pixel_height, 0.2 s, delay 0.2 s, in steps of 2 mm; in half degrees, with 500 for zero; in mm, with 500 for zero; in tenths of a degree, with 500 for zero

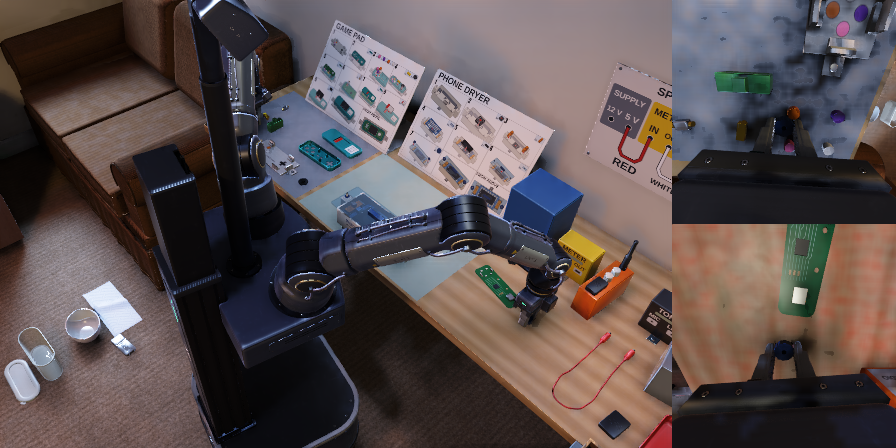R 474 1215 874, 0 100 1, 76 0 65, 25. L -284 1215 1691, 0 100 0, -76 0 -65, 25. Base. Camera 2010, 0 71 70, 100 0 0

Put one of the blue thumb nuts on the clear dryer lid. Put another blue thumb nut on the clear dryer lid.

R529311409500500500475 L253116409500500500475
